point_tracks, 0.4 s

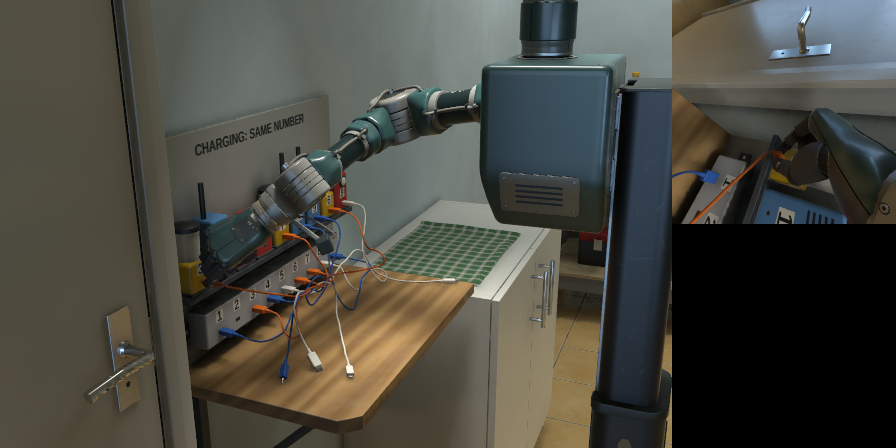R -206 95 1227, -50 61 62, -60 27 -75, 0, tips 15 37 124, 16 57 126, 6 45 62, -10 43 56, -22 42 51. Base. Camera 625, -3 -96 -29
0: (243.1, 237.1, 1.153)
1: (217.9, 277.1, 1.235)
2: (209.3, 281.0, 1.220)
3: (0.015, 0.037, 0.124)
4: (0.016, 0.057, 0.126)
5: (0.006, 0.045, 0.062)
6: (-0.010, 0.043, 0.056)
7: (-0.022, 0.042, 0.051)
base: (0.000, 0.000, 0.000)

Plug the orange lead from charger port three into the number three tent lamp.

0: (237.1, 235.8, 1.162)
1: (212.7, 275.0, 1.245)
2: (203.9, 279.0, 1.230)
3: (0.022, 0.076, 0.104)
4: (0.024, 0.020, 0.104)
5: (0.006, 0.045, 0.063)
7: (-0.022, 0.042, 0.050)
